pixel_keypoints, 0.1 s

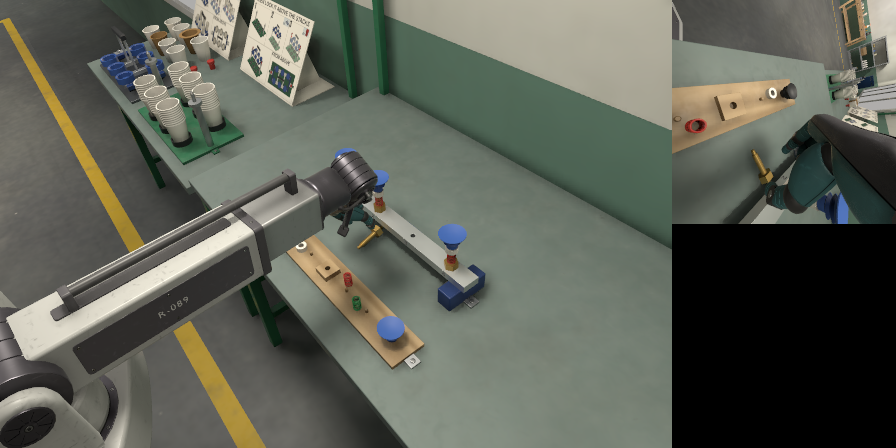R 49 -3 1102, 54 42 73, -74 -16 65, 25, tips 15 18 122, 15 79 123, 6 37 87, -9 32 79, -18 32 70. Base. Camera 862, -13 -71 -69

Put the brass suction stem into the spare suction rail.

R486467526528498521516493519t500501500i500501500r500500499l501500501
